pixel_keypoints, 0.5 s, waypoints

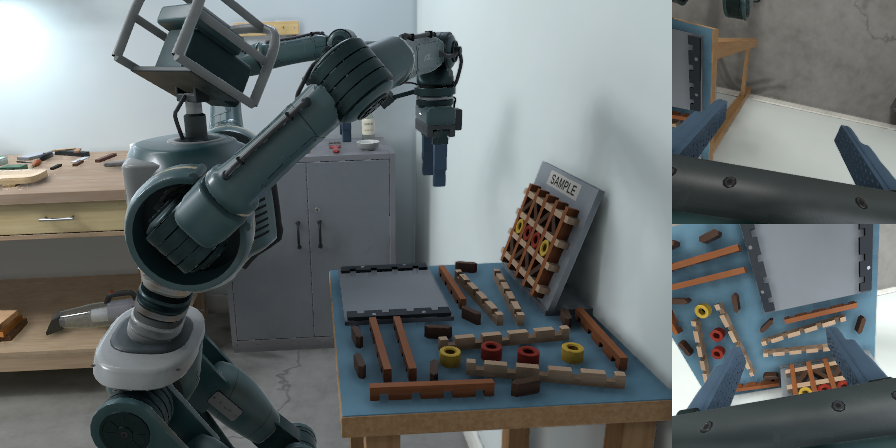R 173 -89 1053, 3 96 29, -5 -29 95, 82. L 23 -219 1429, 3 96 29, -4 -29 96, 110. Base. Camera 491, -3 -96 -29

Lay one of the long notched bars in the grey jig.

R657464428658574458649561405 B500500500
